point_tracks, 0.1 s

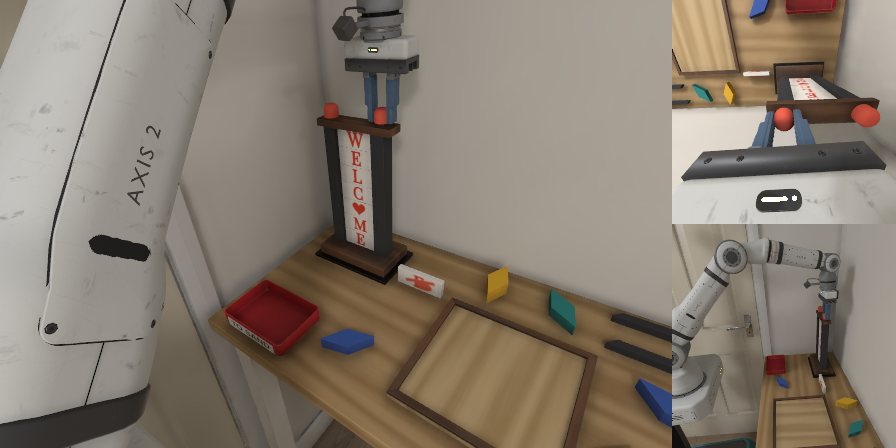R 79 -188 647, 8 84 54, -81 -25 52, 26. Base. Camera 526, -8 -84 -54
0: (379.7, 36.8, 0.582)
1: (393.0, 115.1, 0.635)
2: (369.6, 112.4, 0.659)
base: (0.000, 0.000, 0.000)

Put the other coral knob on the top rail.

0: (379.8, 37.7, 0.583)
1: (384.7, 115.7, 0.640)
2: (377.7, 113.2, 0.655)
